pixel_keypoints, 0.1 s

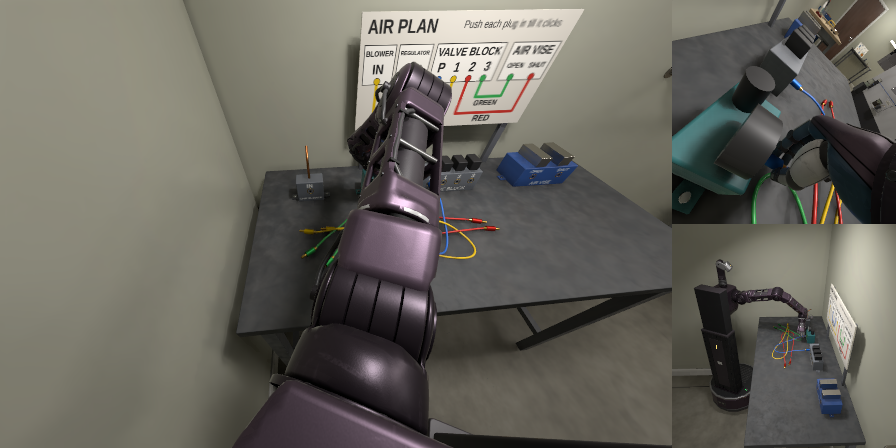R 149 -103 743, -10 67 74, 99 10 4, 9, tips 10 27 105, 21 49 106, 5 48 106, -8 36 47, -18 35 43. Base. Head -71 48. Camera 531, 0 -67 -74

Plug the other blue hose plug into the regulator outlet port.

R553403505539450505546451504t504518494i498491497m500491496r500500500l501499501 B500500500
